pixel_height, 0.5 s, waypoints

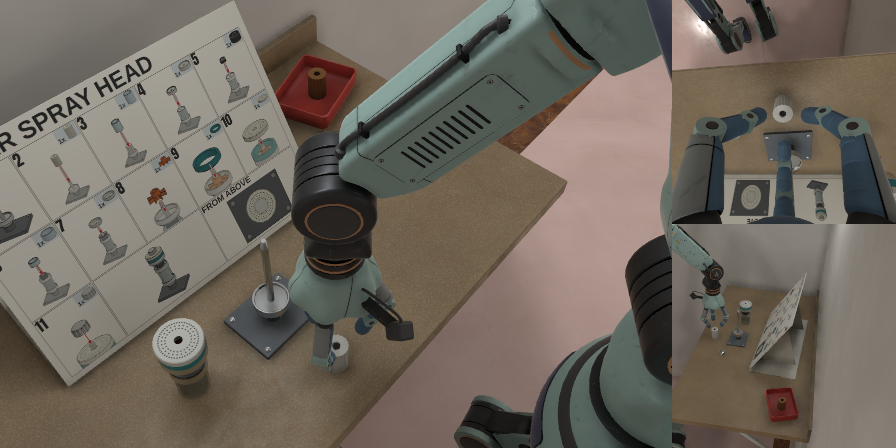R 1 707 395, 0 100 1, -97 0 -25, 46, tips 0 -31 147, 27 15 147, -27 16 147. Base. Camera 790, 0 79 61, 100 0 0

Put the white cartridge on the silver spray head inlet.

R334335068500499500501t500500500i500501500m500500500 B500500500
